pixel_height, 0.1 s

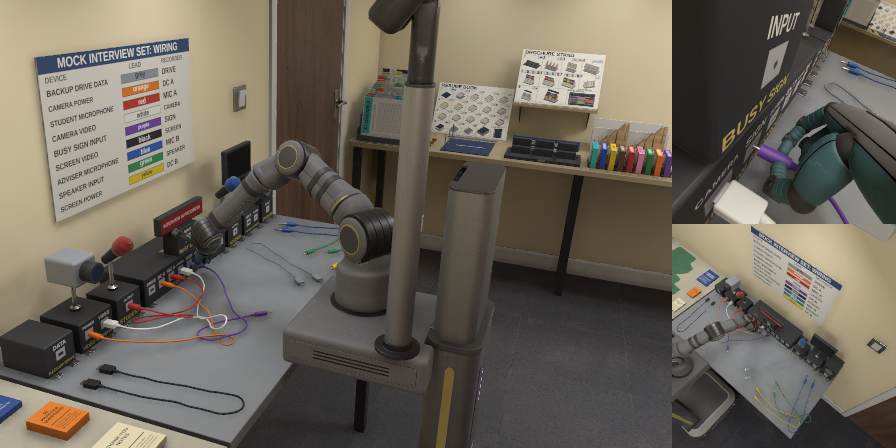R -355 776 1626, -43 89 15, 33 0 94, 1, tips 15 28 90, 17 47 92, 6 38 52. Base. Camera 806, 1 36 93, 100 -4 0

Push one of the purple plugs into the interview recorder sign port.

R196266032500500500499t503517491i502484488m500500501 B500500500
